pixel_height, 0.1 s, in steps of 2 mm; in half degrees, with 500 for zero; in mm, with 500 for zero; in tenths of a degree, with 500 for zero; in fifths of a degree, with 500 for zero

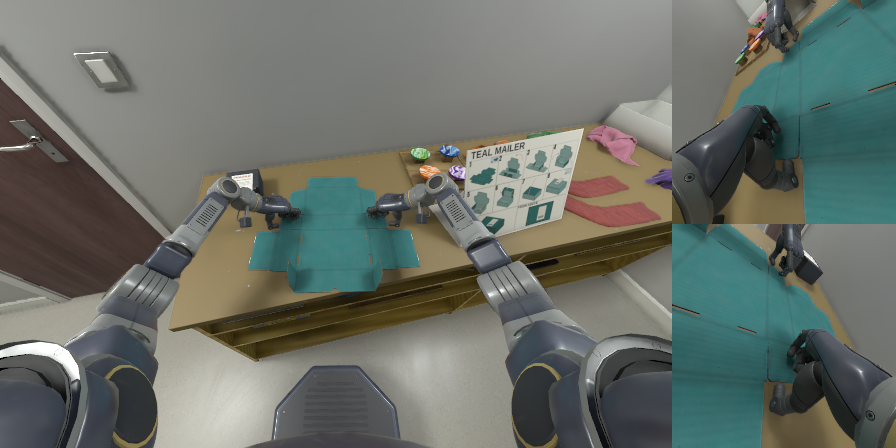R 161 615 505, -11 99 4, -93 -12 35, 29, tips 16 17 107, 16 77 108, 6 44 74, -10 40 66, -21 39 60. L -176 616 496, 11 99 5, -91 13 -39, 29, tips 16 -17 107, 16 -78 107, 6 -44 74, -10 -40 66, -21 -39 59. Base. Head -1 51. Camera 1417, 0 78 63, 100 0 0

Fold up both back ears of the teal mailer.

R379222400500500500500t500500500i500500500m500500499r500500499l500500499 L286224399500500500501t500500500i500500500m500500501r500500499l500500500 B500500500
